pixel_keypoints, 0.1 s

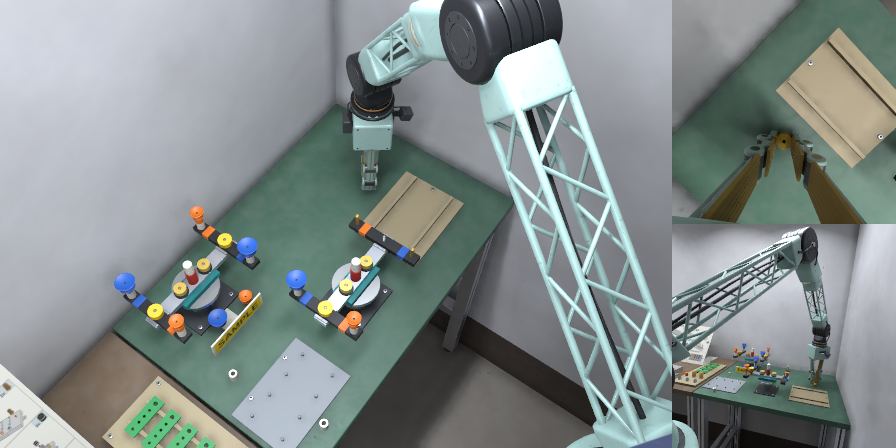R 77 -113 1609, 1 55 84, 1 84 -55, 28. Base. Camera 1312, -1 -55 -84

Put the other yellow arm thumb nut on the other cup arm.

R533376497531416496532435499 B500500500
